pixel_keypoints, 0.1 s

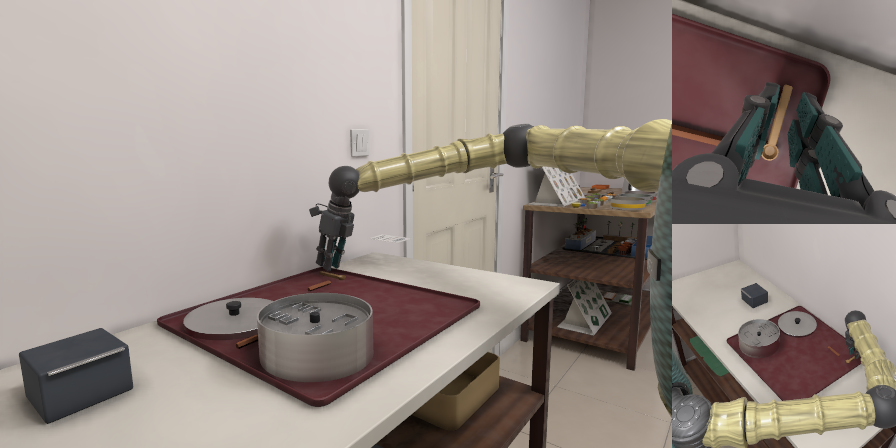R -21 101 1239, -20 91 37, 67 -15 72, 22. Base. Camera 361, -4 -98 -17

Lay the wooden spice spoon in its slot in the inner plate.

R500503503 B500500500
